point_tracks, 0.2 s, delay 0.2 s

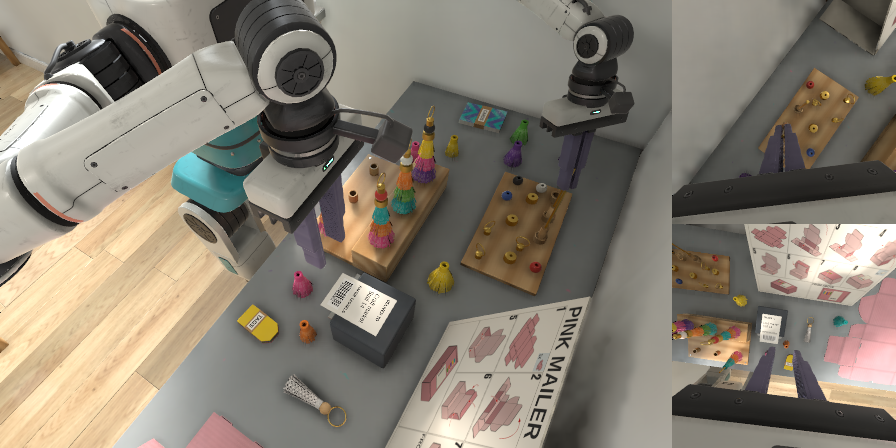R -13 24 518, 9 59 81, -54 71 -46, 33. L 440 -81 809, 13 77 63, -97 22 -6, 4. Base. Camera 773, -8 -59 -81
0: (310.4, 176.6, 0.421)
1: (335.6, 227.5, 0.530)
2: (311.9, 259.2, 0.506)
10: (580.9, 122.6, 0.734)
11: (560.5, 181.7, 0.809)
12: (572.4, 179.0, 0.810)
base: (0.000, 0.000, 0.000)

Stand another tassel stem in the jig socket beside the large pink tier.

0: (309.2, 184.9, 0.423)
1: (334.6, 233.9, 0.532)
2: (310.9, 265.9, 0.508)
10: (583.2, 116.5, 0.724)
11: (563.4, 176.6, 0.799)
12: (573.4, 174.3, 0.800)
